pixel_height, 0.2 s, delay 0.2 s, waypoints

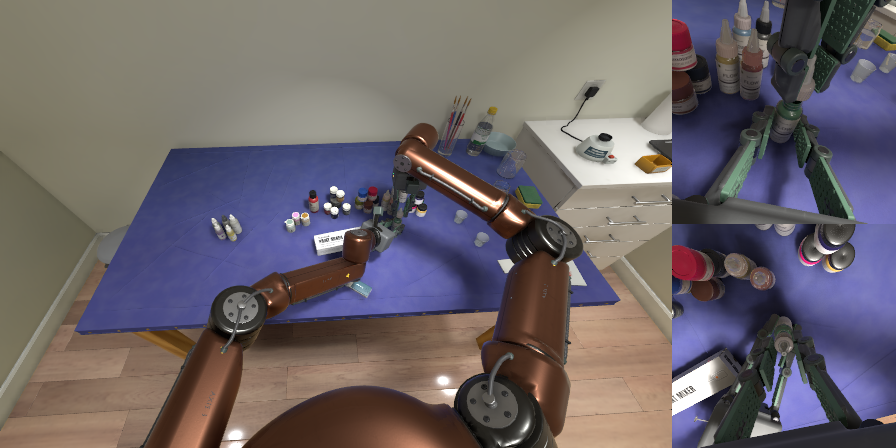R 215 674 592, 0 100 0, 100 0 -3, 23. L 210 749 588, 57 50 65, 75 0 -66, 28. Camera 780, 0 78 62, 100 0 0

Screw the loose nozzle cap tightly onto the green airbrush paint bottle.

R399212096501485500494 L394224032500501500494
